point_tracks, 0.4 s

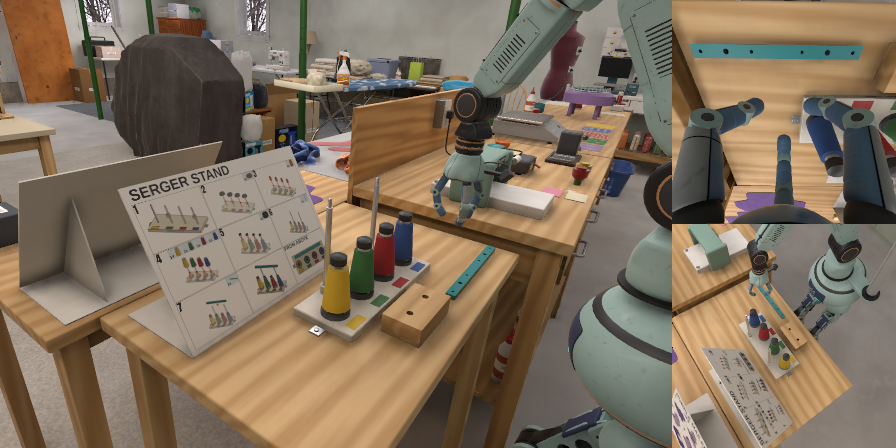R 283 -22 986, -6 91 41, -90 13 -41, 51, tips 0 -34 147, 29 16 146, -29 17 146. Camera 505, 5 -91 -41
0: (465.0, 163.9, 0.937)
1: (467.4, 211.7, 1.001)
2: (443.7, 215.3, 0.972)
3: (0.000, -0.034, 0.147)
4: (0.029, 0.016, 0.146)
5: (-0.029, 0.017, 0.146)

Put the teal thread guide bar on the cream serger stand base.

0: (486.6, 195.9, 0.945)
1: (488.0, 241.6, 1.008)
2: (464.8, 246.0, 0.978)
3: (0.000, -0.033, 0.147)
4: (0.029, 0.017, 0.146)
